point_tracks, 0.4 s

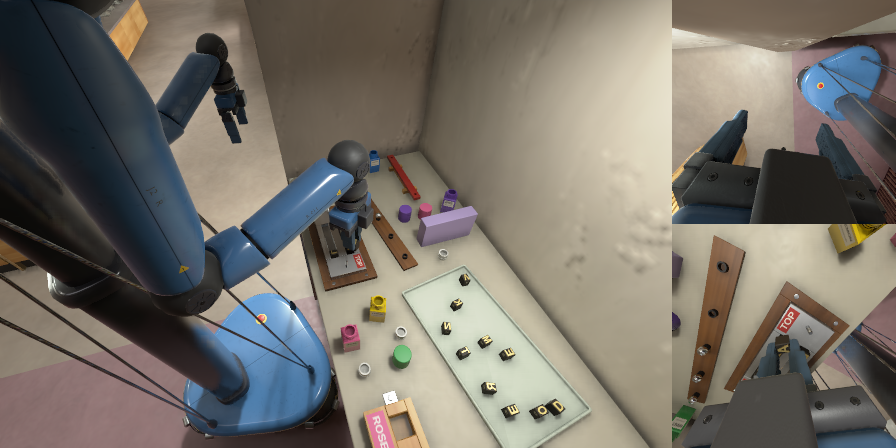R 37 37 702, 7 66 75, -53 65 -54, 17. L -297 -290 925, 6 65 76, 1 76 -65, 94. Base. Camera 629, -6 -66 -75
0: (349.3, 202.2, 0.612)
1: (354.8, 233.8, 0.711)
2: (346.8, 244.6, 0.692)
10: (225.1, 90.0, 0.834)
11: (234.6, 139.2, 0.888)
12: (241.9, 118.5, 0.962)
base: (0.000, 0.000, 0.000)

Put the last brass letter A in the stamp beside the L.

0: (327.2, 198.4, 0.633)
1: (335.0, 233.4, 0.724)
2: (327.2, 235.9, 0.720)
10: (225.3, 90.0, 0.834)
11: (234.7, 139.1, 0.888)
12: (242.1, 118.5, 0.963)
